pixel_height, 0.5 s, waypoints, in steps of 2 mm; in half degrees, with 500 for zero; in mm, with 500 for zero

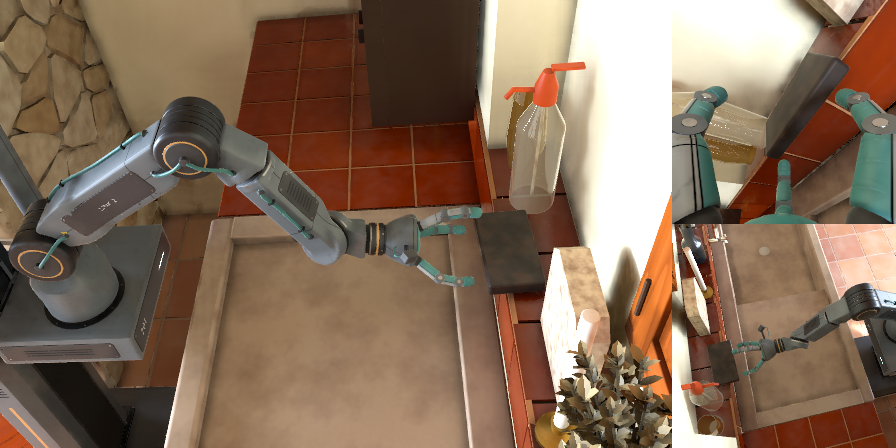R 133 969 832, 99 15 0, -15 99 0, 129, tips 0 -76 147, 61 35 147, -62 36 147. Camera 2044, -8 73 68, 99 11 0

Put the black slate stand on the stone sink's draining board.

R465254518500500491462t500516500i481489500m519489500
